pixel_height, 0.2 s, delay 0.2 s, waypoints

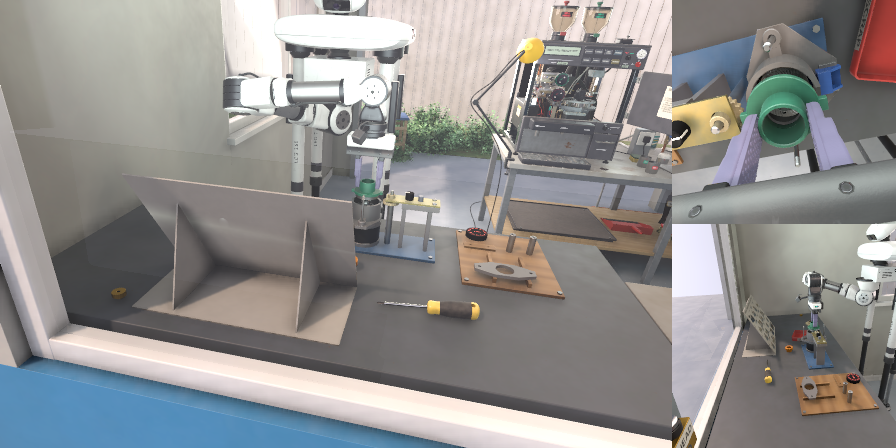R 96 347 983, 0 100 0, -98 0 21, 39. Base. Camera 517, 2 43 90, 100 -4 0

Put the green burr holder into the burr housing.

R367183166500500500483 B500500500
